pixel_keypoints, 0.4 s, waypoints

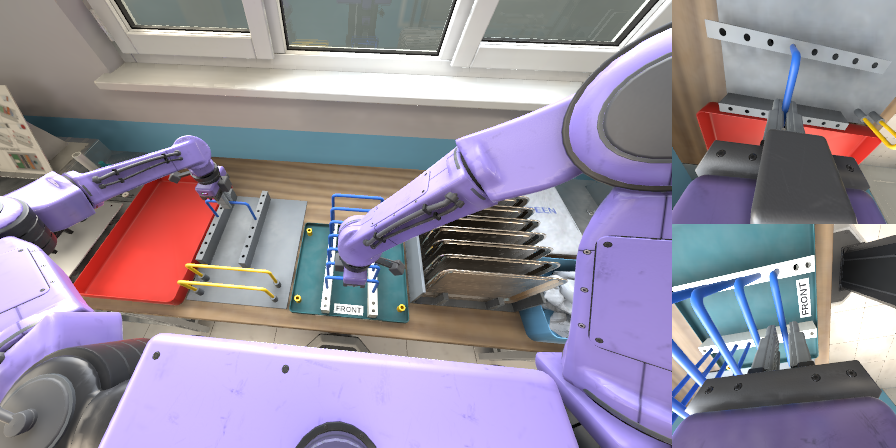R 44 141 589, 0 53 85, -9 84 -53, 18. L -357 -68 734, 0 53 85, -9 85 -53, 8. Base. Head 5 58. Camera 1531, 0 -53 -85

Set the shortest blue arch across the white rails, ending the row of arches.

R531517336525540374525569359 L366394377385446398387440392 B500500500
